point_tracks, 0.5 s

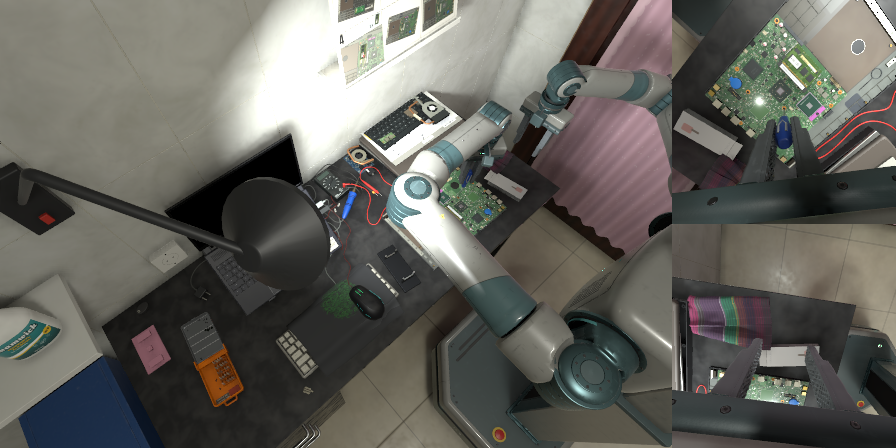R 595 -245 1211, 5 47 88, 64 66 -39, 60. L 403 -140 1197, 4 47 88, -100 6 2, 19. Base. Camera 1131, -5 -47 -88
0: (542.1, 116.9, 1.105)
1: (515.5, 136.9, 1.226)
2: (536.9, 151.9, 1.195)
10: (476.5, 152.9, 1.091)
11: (459.4, 177.9, 1.197)
12: (472.1, 177.1, 1.196)
base: (0.000, 0.000, 0.000)

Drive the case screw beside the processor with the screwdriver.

0: (542.0, 117.1, 1.106)
1: (515.5, 137.1, 1.227)
2: (536.9, 152.1, 1.196)
10: (476.4, 152.2, 1.093)
11: (465.3, 179.7, 1.193)
12: (466.4, 174.6, 1.202)
